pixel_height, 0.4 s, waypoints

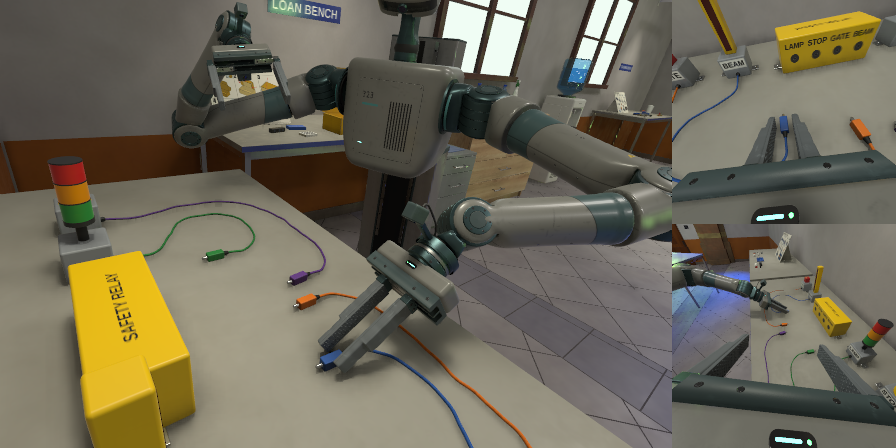R -165 104 806, 36 51 -78, -93 14 -34, 128. L 35 358 360, -69 58 -44, -54 0 84, 30. Camera 379, 4 43 90, 100 -9 0

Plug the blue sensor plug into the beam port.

R254098275 L335351020500500500470
